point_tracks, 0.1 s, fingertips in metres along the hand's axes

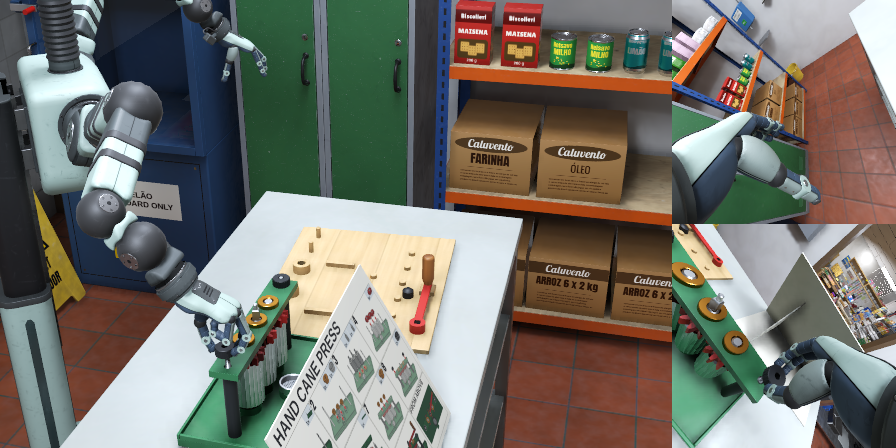R -168 181 1431, 6 88 46, 99 1 -14, 23, tips 13 21 104, 20 57 105, 5 57 105, -9 37 47. L -225 -364 2339, 2 88 47, -93 19 -31, 81, tips 13 10 103, 18 -89 104, 3 -89 105, -11 -90 102. Base. Camera 1013, -3 -88 -47
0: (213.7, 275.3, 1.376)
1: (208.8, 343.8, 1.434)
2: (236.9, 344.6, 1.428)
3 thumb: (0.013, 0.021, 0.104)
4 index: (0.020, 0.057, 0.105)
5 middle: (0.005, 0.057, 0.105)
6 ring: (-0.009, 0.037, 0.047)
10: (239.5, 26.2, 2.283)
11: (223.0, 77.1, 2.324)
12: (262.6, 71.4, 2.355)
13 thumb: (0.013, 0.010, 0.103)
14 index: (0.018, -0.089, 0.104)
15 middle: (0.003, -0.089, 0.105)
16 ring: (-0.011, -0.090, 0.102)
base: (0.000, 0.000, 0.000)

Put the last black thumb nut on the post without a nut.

0: (214.4, 277.5, 1.376)
1: (214.1, 345.4, 1.435)
2: (232.6, 346.0, 1.431)
3 thumb: (0.014, 0.035, 0.100)
4 index: (0.019, 0.050, 0.103)
5 middle: (0.005, 0.050, 0.103)
10: (239.6, 26.1, 2.283)
11: (223.1, 77.1, 2.324)
12: (262.7, 71.4, 2.355)
